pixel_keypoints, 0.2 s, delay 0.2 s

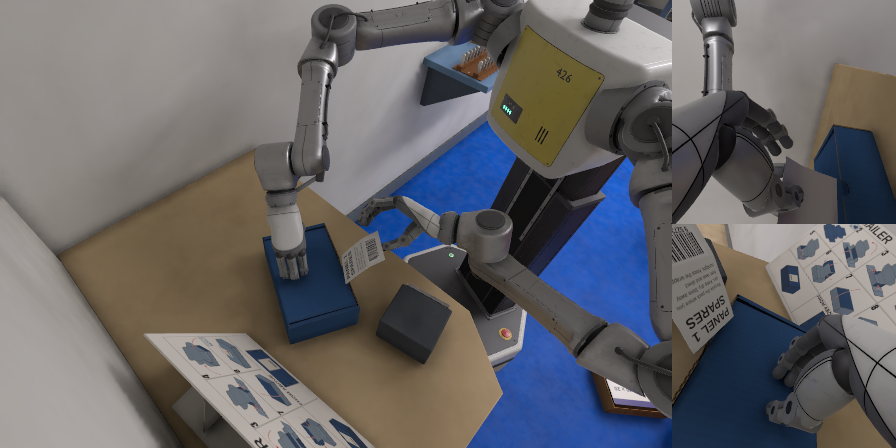R -84 87 859, 2 64 77, 14 76 -63, 26, tips 15 28 134, 25 70 135, 7 70 135, -11 71 132. L 79 20 824, -80 47 36, 42 88 -22, 44, tips 14 -20 134, 25 -80 135, 6 -80 135, -11 -81 131. Base. Camera 814, 4 -64 -77

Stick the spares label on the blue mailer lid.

R456510507461549503463569510t500507498i500497499m500499500 L588472489545535488531492490t500501500i500500500m500499500r500500500 B500500500
